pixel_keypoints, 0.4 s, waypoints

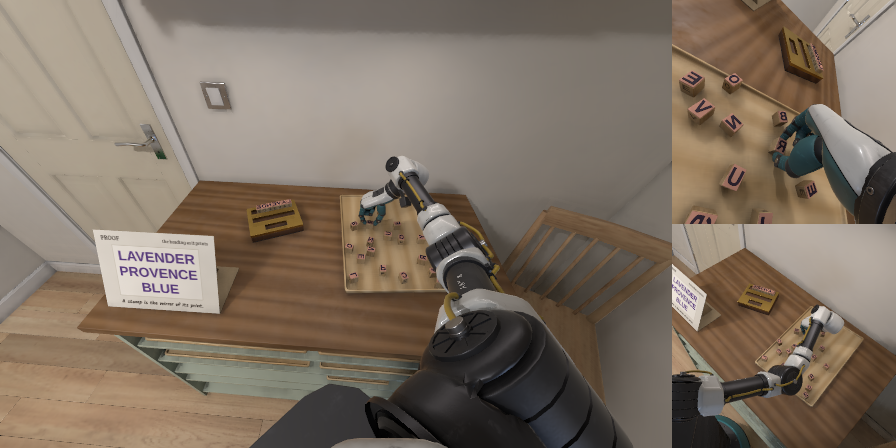R 119 -7 861, -1 72 69, -98 -13 12, 9, tips 15 29 124, 16 63 124, 6 44 71, -10 40 63, -21 39 56. Base. Head -40 42. Camera 1470, 1 -72 -69

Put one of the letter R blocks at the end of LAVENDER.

R538442472536486476531485474t501514496i502487496m500500496r500500496l500500497 B500500500 E501500
